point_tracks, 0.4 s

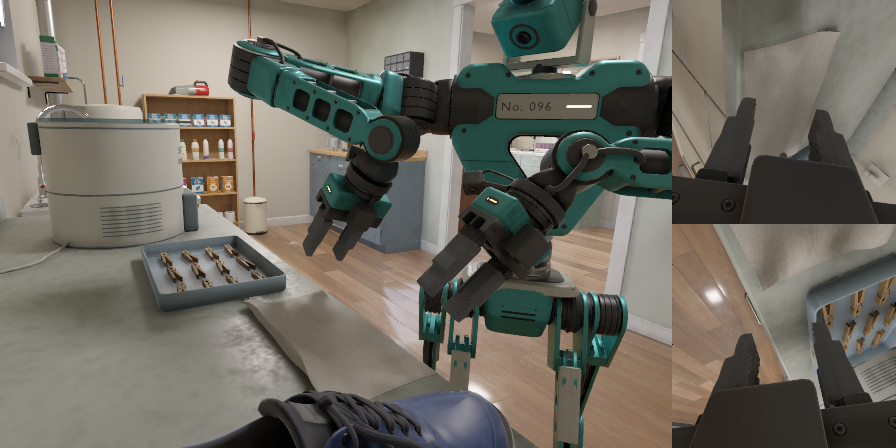R -17 38 696, -45 74 50, -84 -17 -51, 46. L 123 81 493, -70 72 2, -63 -60 -49, 46. Camera 272, 1 -98 -22
0: (360.2, 188.5, 0.636)
1: (341.5, 249.5, 0.713)
2: (306.2, 243.7, 0.679)
10: (518.6, 218.4, 0.490)
11: (428.4, 278.6, 0.477)
12: (458.1, 308.9, 0.509)

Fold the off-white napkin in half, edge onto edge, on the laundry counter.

0: (355.8, 160.7, 0.622)
1: (342.4, 224.7, 0.704)
2: (305.9, 221.3, 0.671)
10: (523.5, 184.9, 0.482)
11: (431.9, 245.3, 0.468)
12: (461.9, 278.1, 0.501)
